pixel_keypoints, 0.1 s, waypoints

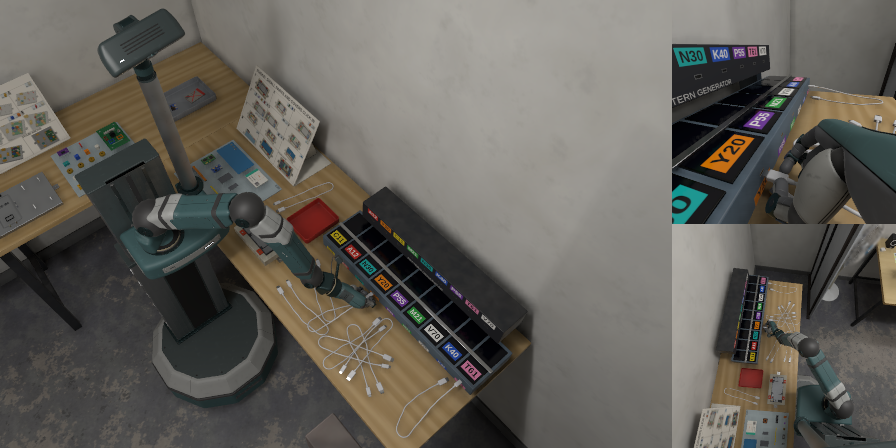R 114 248 1864, 55 10 83, 61 63 -48, 2, tips 18 35 106, 19 58 108, 6 45 63. Base. Camera 1703, -3 -57 -82

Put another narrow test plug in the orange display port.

R514606501532604499534608502t501509496i501491495m500500501 B499500500
